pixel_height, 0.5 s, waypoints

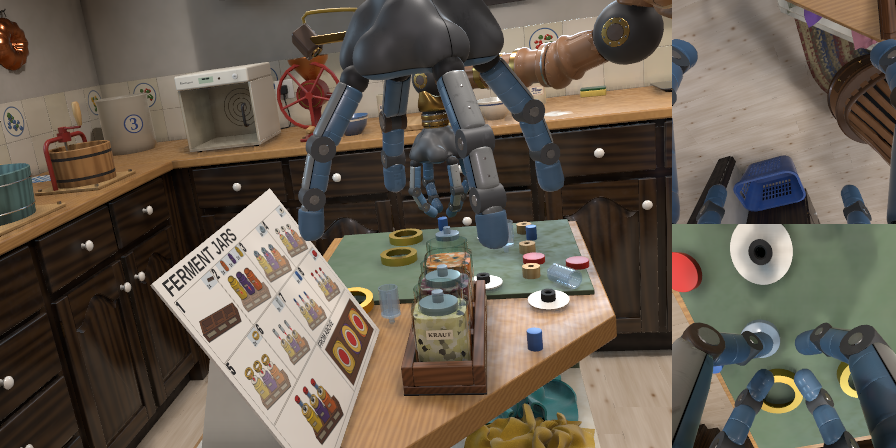R 186 398 1471, 0 100 -2, -94 -1 -33, 37, tips 0 -28 179, 28 0 179, 0 28 179, -28 0 179. L 66 146 577, 0 100 0, -24 0 97, 195, tips 0 110 179, 110 0 179, 0 -110 179, -110 0 179. Base. Camera 491, -4 26 96, 99 14 0

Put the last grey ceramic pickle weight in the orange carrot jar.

R444213067502501499501t500500500i500500500m500500500r500500500 L434196345 B500500500
